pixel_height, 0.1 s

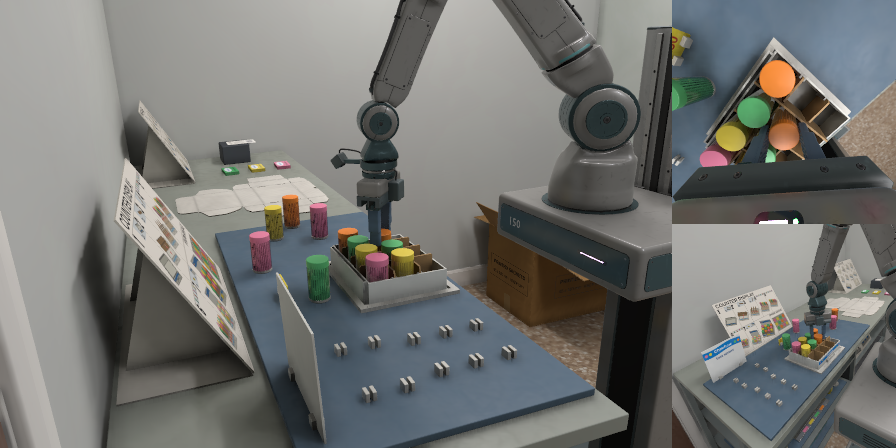R 70 373 1014, 0 100 -1, 44 0 90, 40. Camera 467, -2 32 95, 100 5 0

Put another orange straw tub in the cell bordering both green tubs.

R380237088500500500498
